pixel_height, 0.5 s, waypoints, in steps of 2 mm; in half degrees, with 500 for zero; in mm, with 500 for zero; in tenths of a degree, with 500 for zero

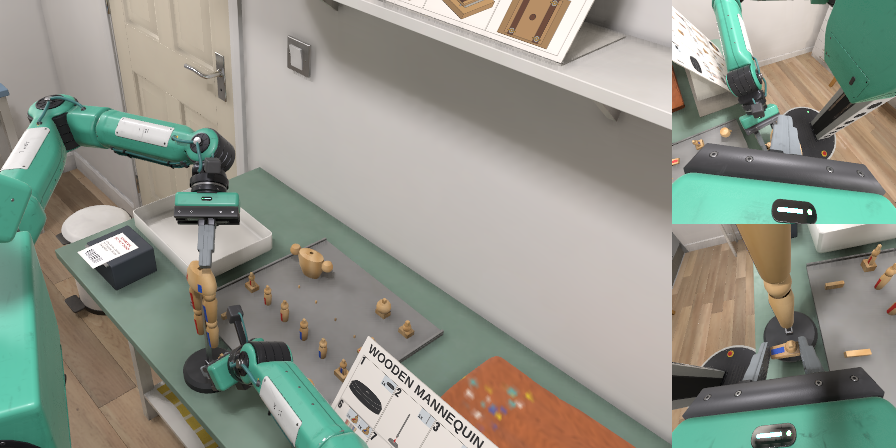R -180 942 799, -50 67 54, 74 0 68, 42. L -192 708 831, 4 57 -82, -100 0 -5, 0. Base. Camera 1795, 3 60 80, 100 -5 0

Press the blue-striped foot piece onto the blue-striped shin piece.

R210356426500500498490 L205264540500500500500 B500500500
